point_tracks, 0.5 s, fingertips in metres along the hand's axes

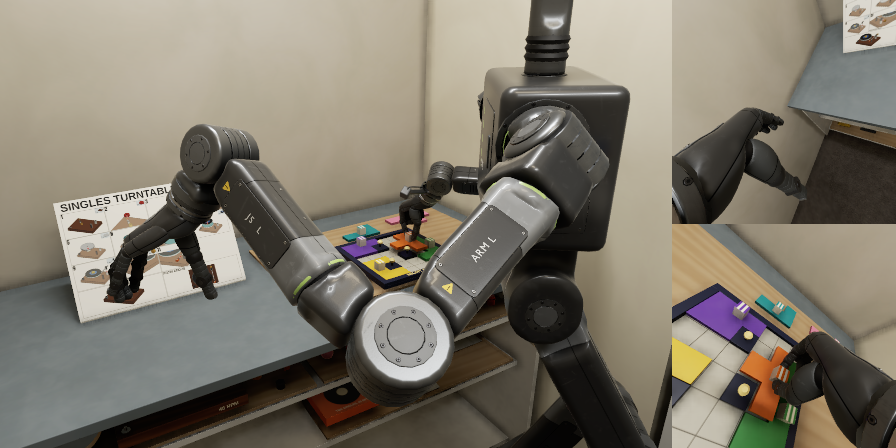R 217 30 1541, 2 93 37, -49 -31 81, 8, tips 15 30 124, 15 62 125, 7 45 63, -10 43 56, -22 42 51. L -230 90 726, 4 93 38, 98 3 -17, 96, tips 15 12 123, 21 -106 124, 4 -106 125, -13 -107 122, -28 -104 102. Base. Camera 680, -4 -93 -38
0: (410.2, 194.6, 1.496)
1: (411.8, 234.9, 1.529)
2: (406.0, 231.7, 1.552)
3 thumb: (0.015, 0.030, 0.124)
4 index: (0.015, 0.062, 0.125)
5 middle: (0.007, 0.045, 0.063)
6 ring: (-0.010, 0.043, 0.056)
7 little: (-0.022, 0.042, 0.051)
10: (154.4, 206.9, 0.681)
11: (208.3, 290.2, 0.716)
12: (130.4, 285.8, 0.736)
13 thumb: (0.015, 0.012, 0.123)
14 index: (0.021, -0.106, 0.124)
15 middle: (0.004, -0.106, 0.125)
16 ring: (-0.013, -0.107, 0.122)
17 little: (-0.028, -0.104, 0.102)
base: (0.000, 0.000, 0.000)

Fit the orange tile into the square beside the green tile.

0: (410.5, 197.4, 1.500)
1: (411.1, 237.0, 1.537)
2: (407.0, 234.7, 1.553)
3 thumb: (0.016, 0.044, 0.120)
4 index: (0.017, 0.048, 0.121)
10: (154.4, 206.9, 0.681)
11: (208.3, 290.2, 0.717)
12: (130.4, 285.8, 0.736)
